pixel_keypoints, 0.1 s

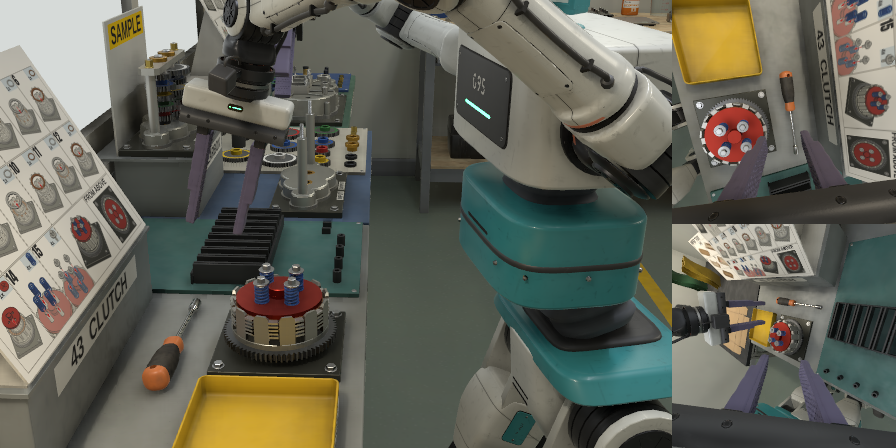R -82 -219 1202, -4 92 -39, -2 39 92, 46. L -153 -9 1016, -23 91 35, -97 -24 -2, 50. Base. Camera 549, 0 -93 -37

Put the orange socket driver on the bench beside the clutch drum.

done
